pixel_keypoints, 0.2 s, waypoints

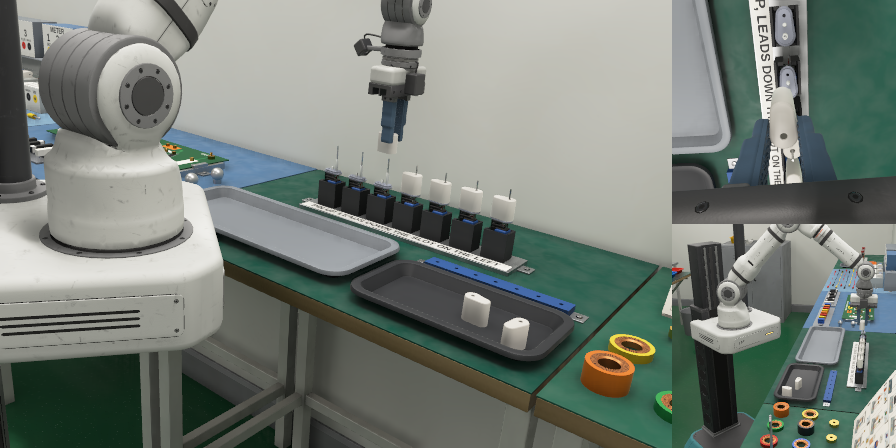R 101 -159 1178, -8 94 33, 61 -22 76, 21. Base. Camera 1212, 7 -94 -33

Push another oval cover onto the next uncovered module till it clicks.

R561267506549370508559367504 B500500500
